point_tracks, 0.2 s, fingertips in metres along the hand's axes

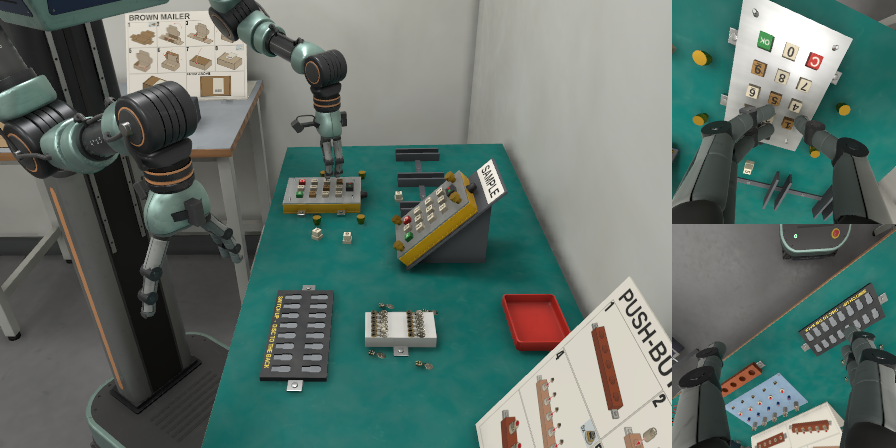R -199 73 791, 4 84 54, 61 -45 66, 126, tips 0 -75 146, 12 74 147, -12 74 147. L -13 -130 1332, 4 84 53, -24 -51 83, 21, tips 0 20 146, 12 -18 147, -12 -18 147. Base. Camera 679, -4 -84 -54
0: (174.6, 200.9, 0.726)
1: (147.7, 304.5, 0.743)
2: (229.5, 250.6, 0.839)
3 thumb: (0.000, -0.075, 0.146)
4 index: (0.012, 0.074, 0.147)
5 middle: (-0.012, 0.074, 0.147)
10: (326.9, 118.7, 1.268)
11: (327.4, 163.5, 1.349)
12: (331.5, 171.1, 1.315)
13 thumb: (0.000, 0.020, 0.146)
14 index: (0.012, -0.018, 0.147)
15 middle: (-0.012, -0.018, 0.147)
base: (0.000, 0.000, 0.000)

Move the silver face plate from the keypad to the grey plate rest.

0: (174.6, 200.9, 0.727)
1: (147.9, 304.5, 0.743)
2: (229.7, 250.5, 0.839)
10: (321.1, 121.4, 1.257)
11: (324.1, 166.2, 1.338)
12: (323.8, 174.4, 1.303)
13 thumb: (0.000, 0.019, 0.146)
14 index: (0.012, -0.019, 0.147)
15 middle: (-0.012, -0.019, 0.147)
